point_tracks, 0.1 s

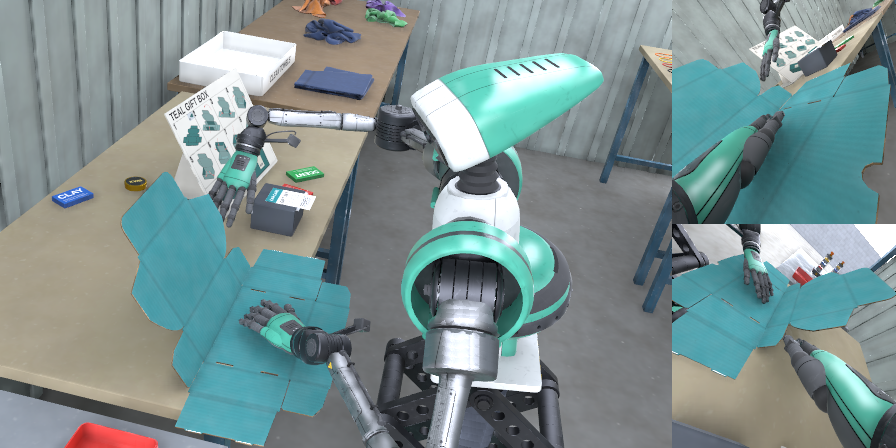R -223 -31 1598, -11 83 54, -29 49 -82, 30, tips 56 103 74, 27 144 97, 5 154 102, -18 145 98, -40 123 85. L -112 252 1368, -28 60 75, 55 74 -40, 25, tips 56 -104 74, 27 -144 96, 4 -145 111, -17 -134 108, -40 -121 87. Base. Camera 1683, 12 -86 -50
0: (242.5, 165.3, 1.533)
1: (244.8, 204.9, 1.618)
2: (236.1, 215.0, 1.577)
3: (0.056, 0.103, 0.074)
4: (0.027, 0.144, 0.097)
5: (0.005, 0.154, 0.102)
6: (-0.018, 0.145, 0.098)
7: (-0.040, 0.123, 0.085)
10: (293.3, 317.7, 1.278)
11: (285.3, 356.5, 1.359)
12: (273.9, 338.3, 1.377)
13: (0.056, -0.104, 0.074)
14: (0.027, -0.144, 0.096)
15: (0.004, -0.145, 0.111)
16: (-0.017, -0.134, 0.108)
17: (-0.040, -0.121, 0.087)
base: (0.000, 0.000, 0.000)

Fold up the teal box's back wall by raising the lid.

0: (254.0, 156.4, 1.560)
1: (255.8, 196.2, 1.645)
2: (247.5, 205.7, 1.604)
5: (0.005, 0.153, 0.102)
6: (-0.018, 0.144, 0.098)
10: (289.3, 315.0, 1.257)
11: (286.0, 355.1, 1.339)
12: (275.8, 335.4, 1.361)
15: (0.004, -0.152, 0.104)
16: (-0.017, -0.140, 0.102)
17: (-0.040, -0.123, 0.085)
